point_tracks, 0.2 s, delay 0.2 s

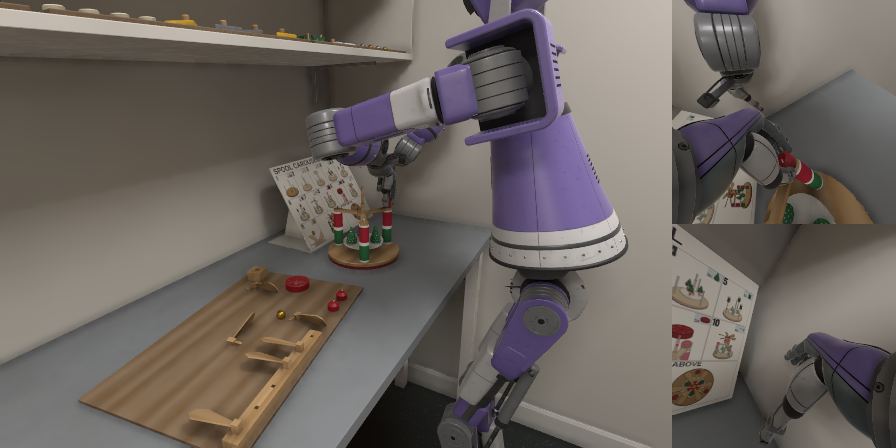R 198 -168 1455, -1 72 69, -13 -69 71, 96, tips 15 -12 123, 21 106 124, 4 106 125, -13 107 122. L 160 -68 1220, 3 93 36, -37 34 -86, 20, tips 15 -30 124, 24 -64 125, 6 -66 124, -10 -41 59. Base. Camera 501, -4 -94 -33
0: (391.7, 150.5, 1.372)
1: (391.8, 187.6, 1.414)
2: (384.6, 168.7, 1.496)
3: (0.015, -0.012, 0.123)
4: (0.021, 0.106, 0.124)
5: (0.004, 0.106, 0.125)
6: (-0.013, 0.107, 0.122)
10: (386.9, 163.1, 1.177)
11: (384.7, 203.0, 1.202)
12: (388.0, 199.2, 1.237)
13: (0.015, -0.030, 0.124)
14: (0.024, -0.064, 0.125)
15: (0.006, -0.066, 0.124)
16: (-0.010, -0.041, 0.059)
base: (0.000, 0.000, 0.000)

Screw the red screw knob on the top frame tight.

0: (391.7, 150.4, 1.372)
1: (391.8, 187.5, 1.413)
2: (384.6, 168.6, 1.496)
10: (386.6, 162.7, 1.177)
11: (384.4, 201.8, 1.210)
12: (387.9, 199.6, 1.230)
13: (0.016, -0.045, 0.120)
14: (0.022, -0.056, 0.123)
15: (0.006, -0.058, 0.122)
16: (-0.010, -0.042, 0.056)
